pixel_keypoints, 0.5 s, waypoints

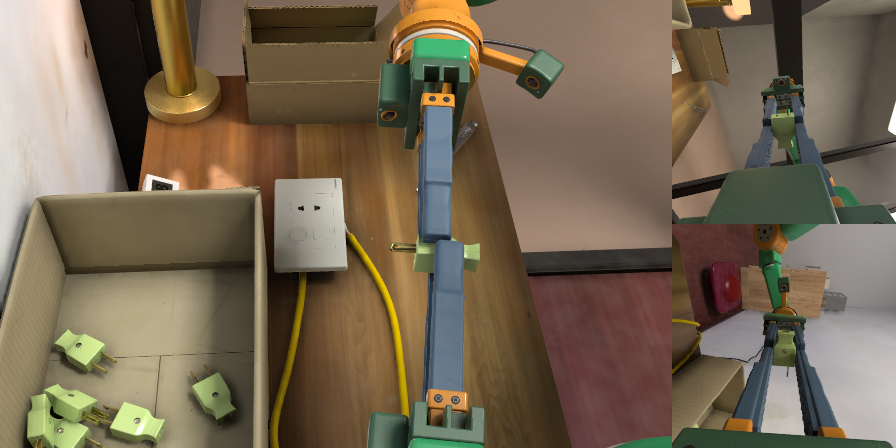R 64 9 537, -7 86 -50, 0 -50 -86, 25. L 70 32 524, 10 -86 50, 1 -50 -86, 25. Camera 642, 1 -66 -75

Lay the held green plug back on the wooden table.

R597305500594530480598508521 L601853503614539488602602513
